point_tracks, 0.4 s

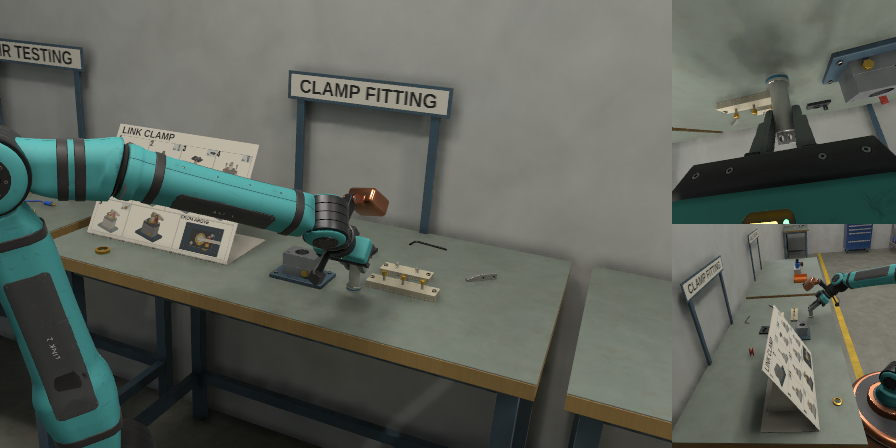R 42 88 1375, 27 42 87, -91 -19 38, 23. Camera 1482, 5 -94 -34
0: (339.7, 242.4, 1.271)
1: (364.3, 266.7, 1.367)
2: (345.5, 262.4, 1.383)

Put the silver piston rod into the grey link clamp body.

0: (325.8, 223.0, 1.282)
1: (350.1, 248.5, 1.377)
2: (341.5, 246.2, 1.387)
